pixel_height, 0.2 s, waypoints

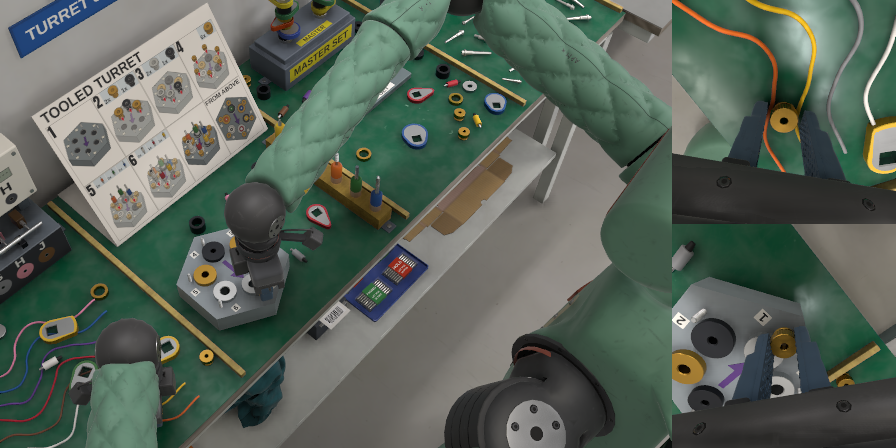R -100 1118 665, 0 100 0, 31 0 -95, 21. L -267 1179 475, 0 100 0, -15 0 99, 30. Base. Camera 1198, 1 82 58, 100 -2 0

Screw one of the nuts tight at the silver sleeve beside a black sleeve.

R262286079500552501479 L153408018 B500500500
